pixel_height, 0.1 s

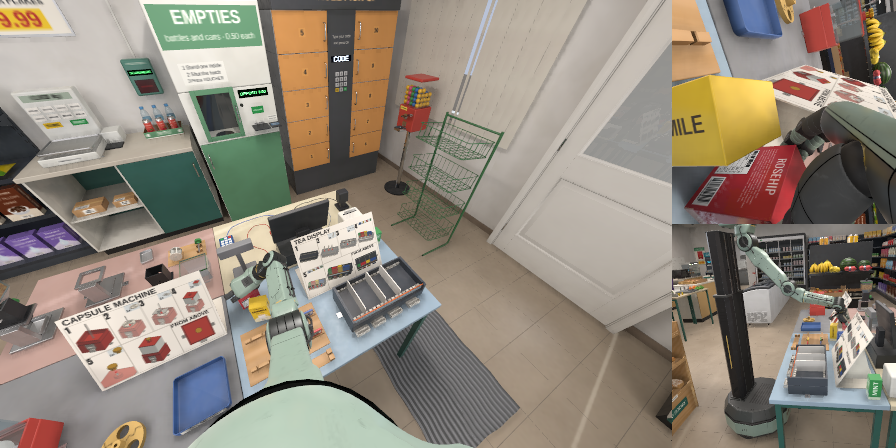R -398 883 525, -38 82 42, -75 0 -67, 94, tips 20 -1 149, 31 113 150, 8 111 150, -13 49 79. Base. Head -21 43. Camera 975, 0 68 73, 100 0 0

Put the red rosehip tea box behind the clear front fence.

R244289086500500500492t500503500i500496500m500495500r500500500
